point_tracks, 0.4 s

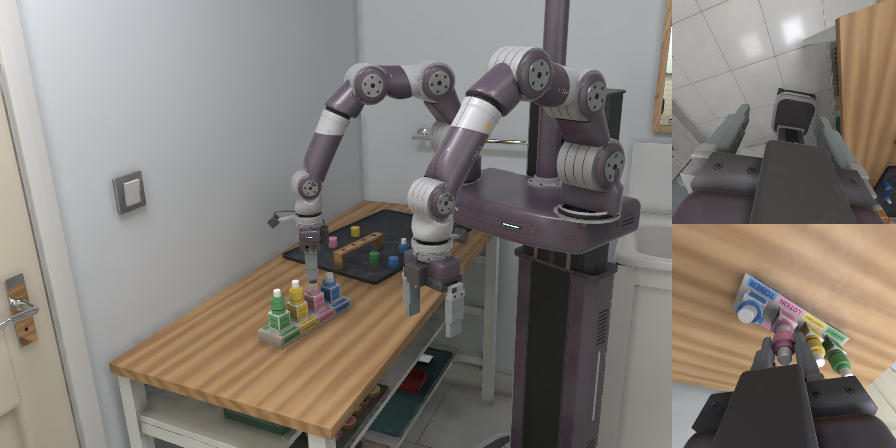R -59 118 1554, 4 95 32, 3 32 -95, 31. L 173 168 1121, 5 94 32, -58 -24 78, 94. Base. Camera 742, -5 -94 -32
0: (308.4, 224.9, 1.516)
1: (311.2, 266.7, 1.578)
2: (311.0, 274.7, 1.530)
10: (431.1, 254.9, 1.082)
11: (410.1, 306.2, 1.165)
12: (454.5, 328.7, 1.076)
base: (0.000, 0.000, 0.000)

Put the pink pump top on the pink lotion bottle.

0: (308.9, 228.9, 1.518)
1: (311.3, 271.2, 1.576)
2: (311.2, 277.7, 1.537)
10: (431.3, 254.9, 1.082)
11: (410.2, 306.2, 1.165)
12: (454.6, 328.7, 1.076)
